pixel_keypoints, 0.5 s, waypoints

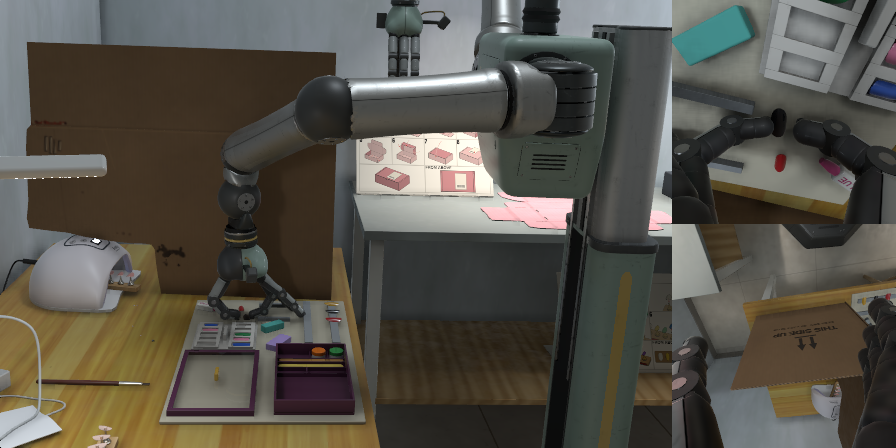R 139 -313 1651, -3 96 26, -2 26 -96, 126, tips 0 -75 145, 23 74 147, 0 74 147, -23 74 147. L -171 177 1444, 1 96 28, -97 7 -22, 14, tips 0 16 128, 23 -103 129, 0 -16 131, -23 -96 135. Base. Camera 565, 3 -96 -27

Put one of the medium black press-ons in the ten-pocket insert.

R567194500 L405551500400642500414640500t500496501i500501501m500505500r500493494 B500500500
